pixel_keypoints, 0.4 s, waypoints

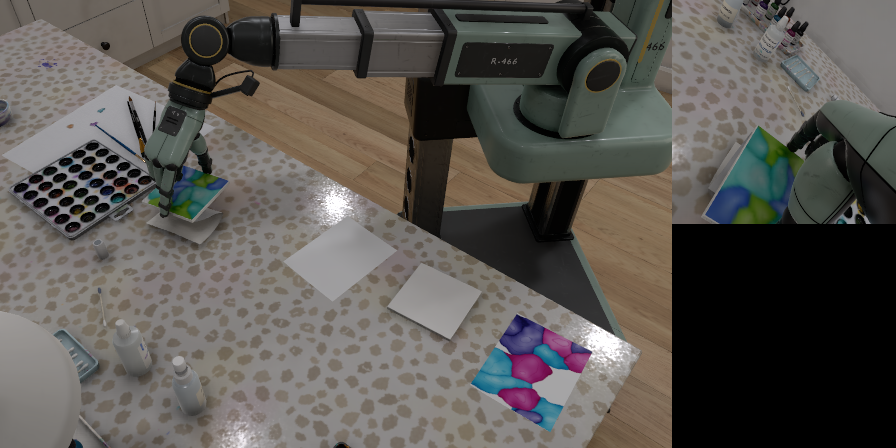R -239 -54 981, -4 69 72, -47 63 -62, 67, tips 15 -11 123, 15 99 125, 6 44 74, -10 41 66. Camera 711, -2 -71 -71

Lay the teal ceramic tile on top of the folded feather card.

R337391515361457509333498519t499506501i499489502m500500500r500500500
